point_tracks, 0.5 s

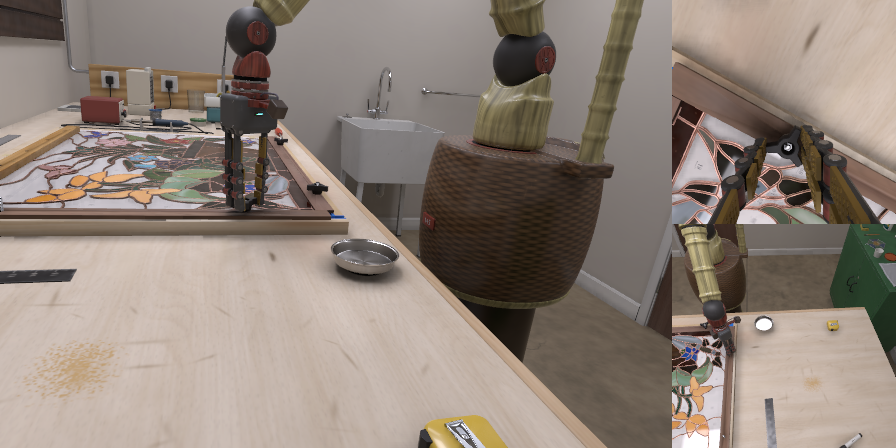R -162 -52 869, -8 94 32, -69 18 -70, 40. Camera 1209, 9 -94 -32
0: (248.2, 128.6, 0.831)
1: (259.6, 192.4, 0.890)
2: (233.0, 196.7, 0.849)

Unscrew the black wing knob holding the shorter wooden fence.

0: (245.1, 128.1, 0.832)
1: (242.0, 190.1, 0.894)
2: (245.7, 197.7, 0.848)
